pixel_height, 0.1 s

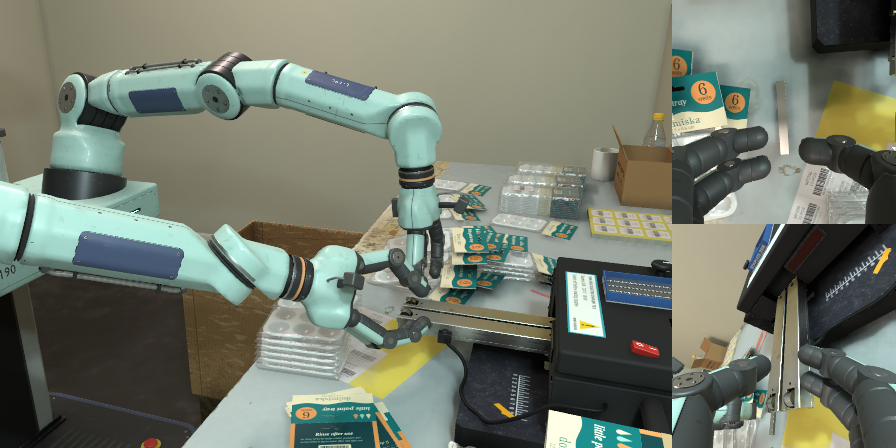R 113 400 787, 88 36 29, -17 84 -52, 29, tips 0 -25 176, 15 23 177, -15 29 178. L 155 447 973, 11 99 -3, -32 0 -95, 26, tips 0 25 158, 15 -24 160, -15 -24 160. Camera 512, 0 33 94, 100 0 0

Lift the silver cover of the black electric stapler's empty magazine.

R416297119501499500501t500498501i500502501m500496500 L424280065500500500499t500500500i500500500m500500500
